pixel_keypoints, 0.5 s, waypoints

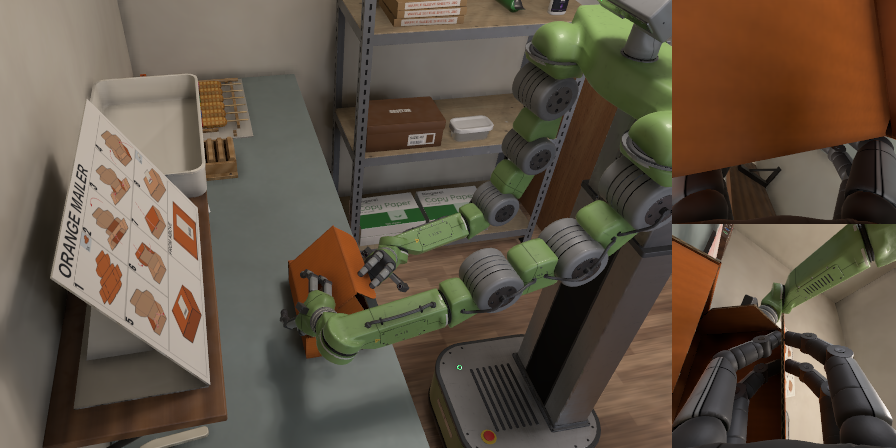R 66 128 1308, -34 23 -91, 63 -66 -40, 0, tips 19 -7 144, 18 6 143, -18 6 143, -18 -7 143. L -79 167 1326, -35 -19 92, -46 89 1, 81, tips 18 48 146, 18 -49 147, -18 -48 147, -18 48 147. Base. Camera 1889, 3 -75 -66

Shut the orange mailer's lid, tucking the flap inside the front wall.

R541563502522593505527585504t500499500i500501500m500501500r500499500 L483634501457636501475581501t501497499i500500500m500500500r500500500 B500500500
